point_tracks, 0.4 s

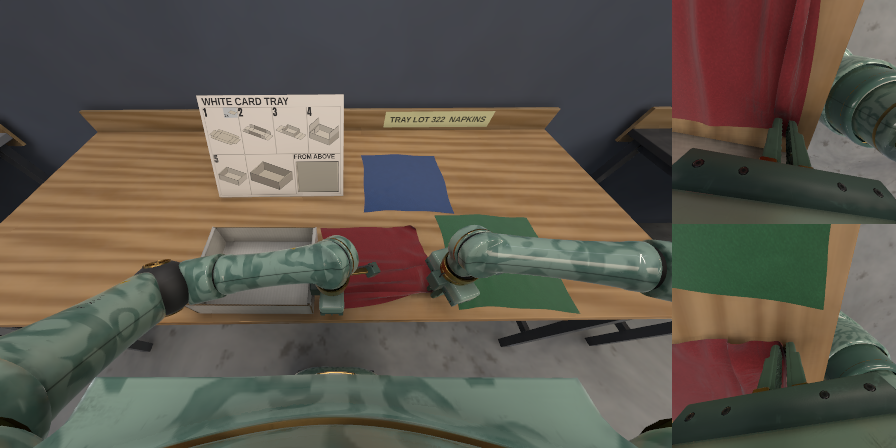R 247 167 563, -1 58 82, 28 78 -55, 8. L -9 186 550, -1 59 81, 0 81 -59, 8. Base. Head 0 54. Camera 570, 0 -58 -81
0: (454.4, 270.3, 0.465)
1: (430.2, 284.4, 0.571)
2: (436.0, 295.0, 0.556)
10: (330.9, 279.9, 0.453)
11: (331.3, 304.5, 0.542)
12: (331.4, 293.1, 0.559)
base: (0.000, 0.000, 0.000)
head: (0.001, 0.948)

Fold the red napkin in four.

0: (457.4, 272.5, 0.458)
1: (430.9, 283.5, 0.568)
2: (440.9, 301.2, 0.542)
10: (331.3, 283.1, 0.451)
11: (331.5, 309.6, 0.537)
12: (331.6, 293.4, 0.560)
